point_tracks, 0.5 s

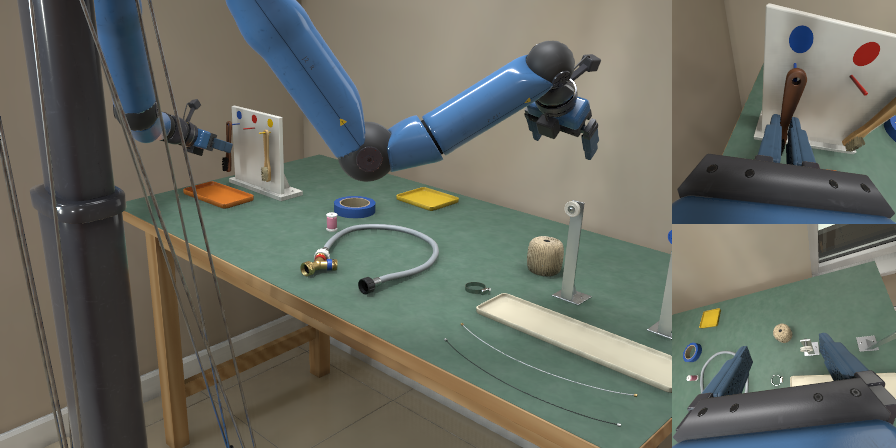R 419 -153 1343, 36 44 82, 75 39 -54, 94. L -321 -224 2122, 66 17 73, 69 26 -68, 13. Base. Camera 666, 0 -94 -35
0: (556.1, 101.7, 1.244)
1: (535.7, 129.5, 1.374)
2: (592.5, 150.2, 1.312)
10: (191.0, 135.0, 2.034)
11: (227.7, 146.8, 2.111)
12: (220.9, 144.7, 2.134)
base: (0.000, 0.000, 0.000)

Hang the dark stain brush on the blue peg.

10: (197.3, 136.6, 2.051)
11: (232.8, 145.7, 2.132)
12: (228.7, 144.5, 2.145)
